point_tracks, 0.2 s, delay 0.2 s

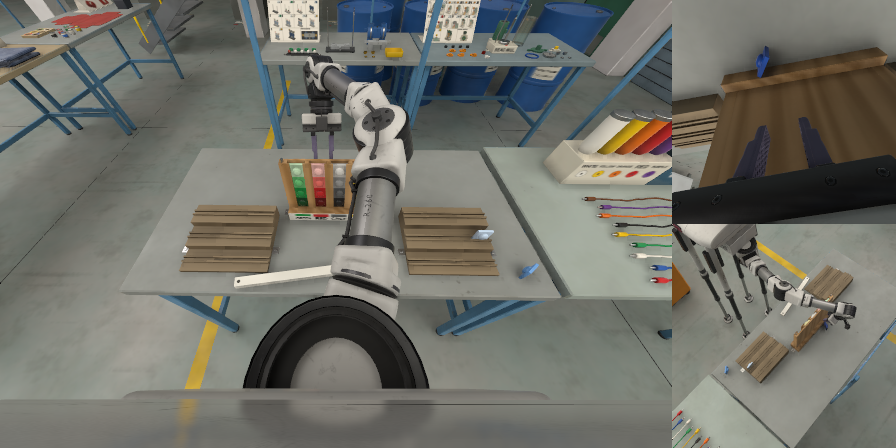R -39 -210 698, 2 90 45, 100 -4 3, 36. Base. Head 0 54. Camera 645, 0 -58 -81
0: (320.6, 112.6, 0.644)
1: (313.4, 155.8, 0.697)
2: (331.4, 155.3, 0.699)
base: (0.000, 0.000, 0.000)
head: (0.001, 0.950)

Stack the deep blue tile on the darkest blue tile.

0: (323.6, 125.4, 0.679)
1: (311.9, 163.7, 0.737)
2: (328.4, 166.5, 0.729)
